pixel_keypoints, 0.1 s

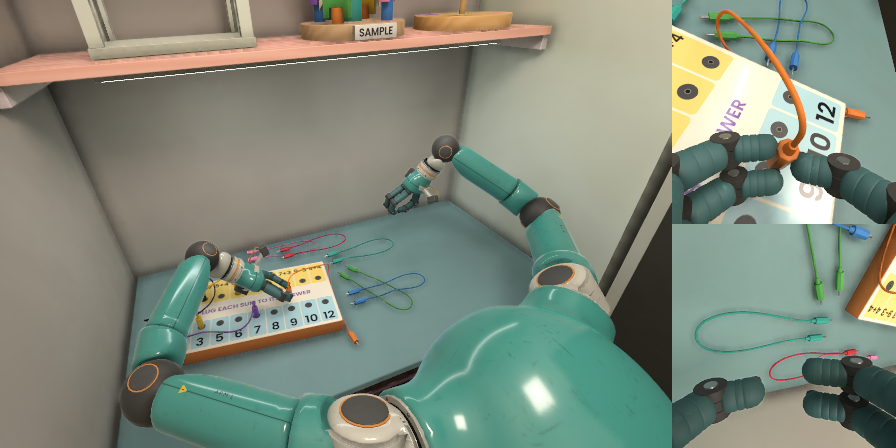R 175 -36 1060, -50 70 51, -72 0 -69, 22, tips 0 -20 129, 12 19 131, -12 19 131. L -118 176 890, 74 44 50, 45 22 -86, 5, tips 0 13 130, 12 -12 131, -12 -8 130. Base. Camera 716, -4 -84 -54

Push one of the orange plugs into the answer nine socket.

R581435500560481497554480503t500501499i500500500m500500500 L413585512454612515452608508t500498499i500504498m500500501
